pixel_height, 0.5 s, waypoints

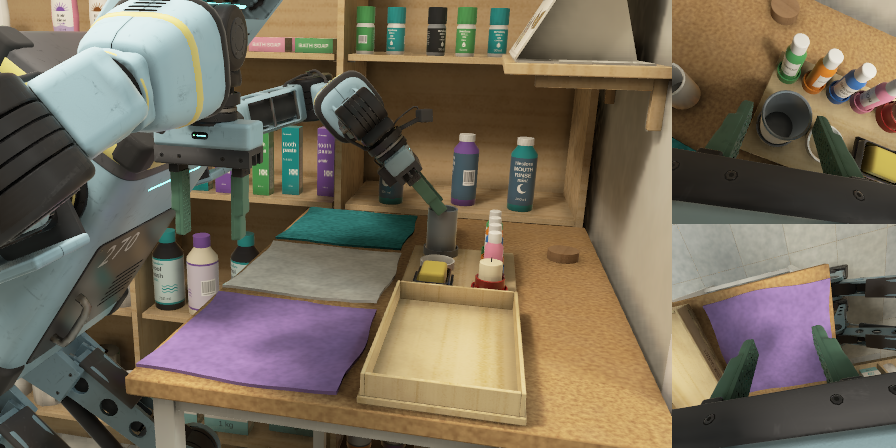R -140 215 739, -1 100 -1, -97 -1 23, 57. L 186 290 1168, 67 74 -4, -5 -1 -100, 62. Base. Camera 397, 0 27 96, 100 -2 0

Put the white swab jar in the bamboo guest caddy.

R210224182 L431182125499480522510
